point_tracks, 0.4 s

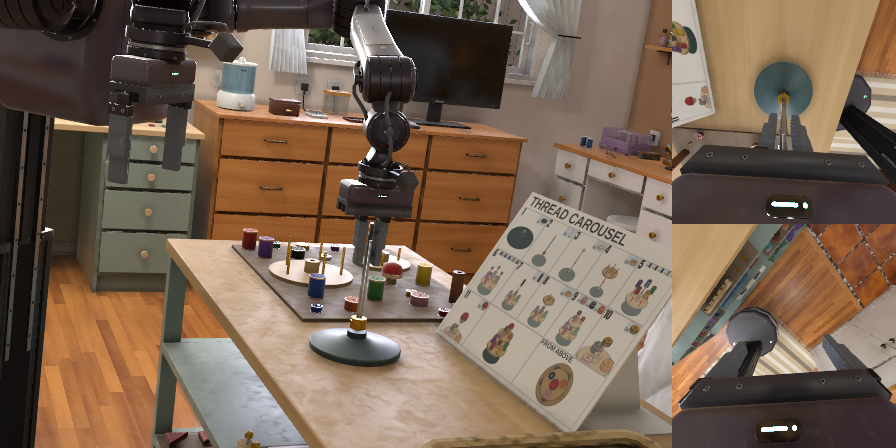R -213 -66 1095, -13 97 22, -32 17 -93, 110. L 49 53 1557, -14 96 23, -92 -4 -38, 19. Base. Camera 542, 13 -97 -22
0: (155.3, 57.1, 1.069)
1: (172.9, 158.3, 1.156)
2: (114.9, 171.4, 1.034)
10: (376.9, 183.3, 1.529)
11: (354.6, 256.2, 1.549)
12: (377.0, 256.9, 1.564)
base: (0.000, 0.000, 0.000)

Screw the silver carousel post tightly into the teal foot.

0: (155.3, 57.2, 1.069)
1: (173.0, 158.3, 1.156)
2: (114.9, 171.4, 1.035)
10: (376.5, 183.9, 1.530)
11: (361.9, 259.7, 1.539)
12: (368.5, 254.6, 1.576)
